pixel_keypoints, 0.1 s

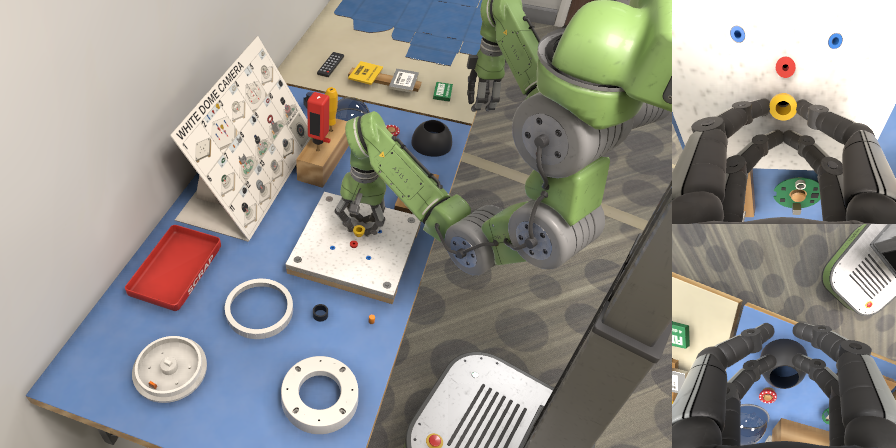R 369 -310 1562, -2 69 72, 8 72 -69, 17, tips 18 -17 147, 18 17 146, -18 16 146, -18 -16 146. L 56 -2 1371, -2 68 74, -95 -23 19, 22, tips 18 18 146, 18 -20 146, -18 -6 146, -18 6 146. Base. Camera 1042, 2 -69 -72

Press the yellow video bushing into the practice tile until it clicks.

R652256500640311502644325498i500500500m500500500r500500500 L527440500518495499530500501t500498500i500504499m500503499r500497499 B500500500
